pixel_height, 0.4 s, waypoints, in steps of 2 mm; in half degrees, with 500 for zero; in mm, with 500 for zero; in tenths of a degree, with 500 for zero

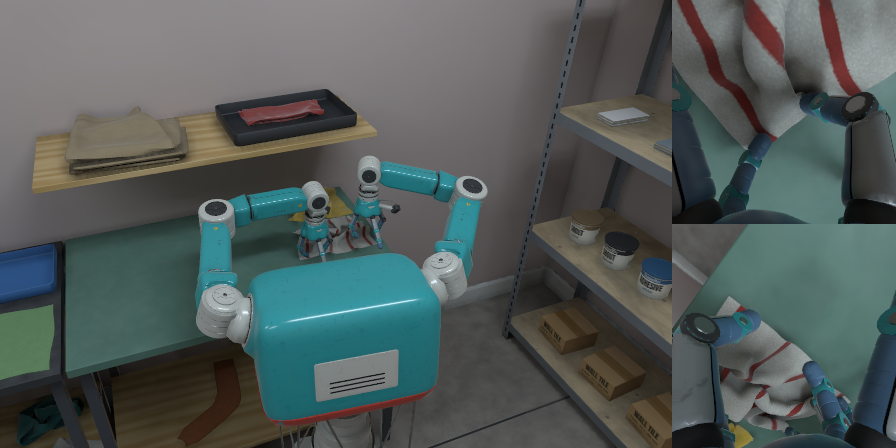R 98 980 1439, 0 100 0, -93 0 -37, 51, tips 0 -33 123, 96 0 109, 0 32 124, -93 0 112. L -63 1045 1425, -2 100 9, 93 -1 37, 36, tips 0 25 122, 96 0 109, 0 -24 122, -96 0 109. Base. Camera 1858, 0 55 83, 100 0 0

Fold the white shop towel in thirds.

R366232439501499500499t500500500i500500500m500499500r497500497 L314252404499500500467t500486494i493500506m500521491r505500504 B499500500
